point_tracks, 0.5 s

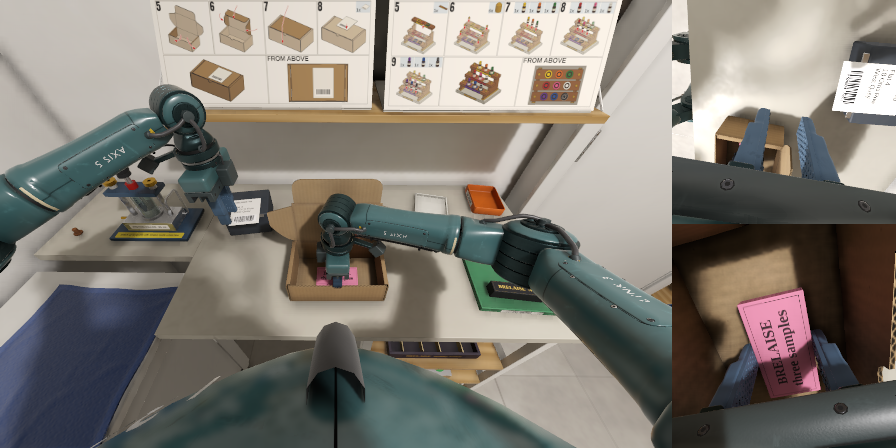R 4 128 613, 0 70 72, 0 72 -70, 51. L -226 -23 523, 6 71 70, 1 -70 71, 28. Base. Head 0 46. Camera 544, 0 -70 -72
0: (336.7, 243.9, 0.527)
1: (336.5, 263.0, 0.638)
2: (336.5, 288.1, 0.588)
10: (202.3, 160.9, 0.439)
11: (230.4, 204.3, 0.540)
12: (223.0, 219.7, 0.506)
base: (0.000, 0.000, 0.000)
head: (-0.001, 0.801)

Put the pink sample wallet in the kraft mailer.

0: (336.7, 243.6, 0.528)
1: (336.4, 260.4, 0.644)
2: (336.5, 290.4, 0.584)
10: (202.3, 160.7, 0.439)
11: (230.4, 204.1, 0.540)
12: (223.0, 219.5, 0.506)
head: (-0.002, 0.801)
